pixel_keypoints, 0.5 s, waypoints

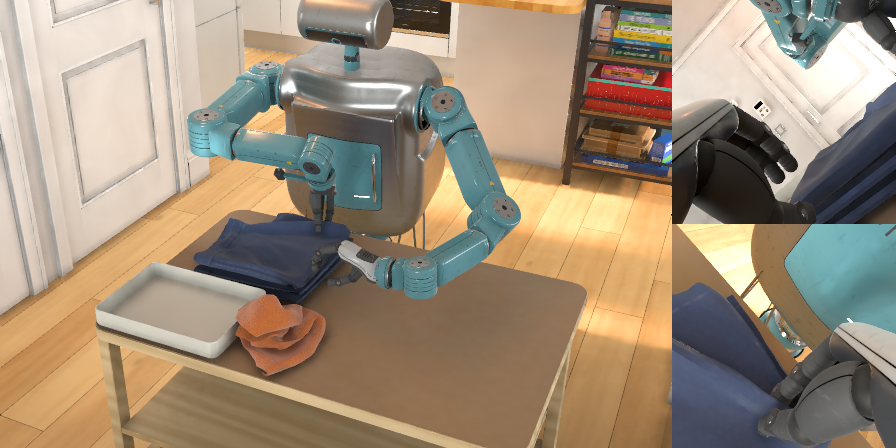R -36 4 2034, -5 95 32, 29 -29 91, 1, tips 15 36 126, 20 51 126, 4 53 126. L -21 104 1829, -68 44 59, 61 79 10, 30, tips 15 -24 124, 21 -69 125, 4 -69 126. Base. Camera 1829, 0 -88 -47

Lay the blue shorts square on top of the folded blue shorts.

R487425499483498500485496497t501519494i500490496m500494497 L528536500497587500481555500t500501500i500500500m500500500
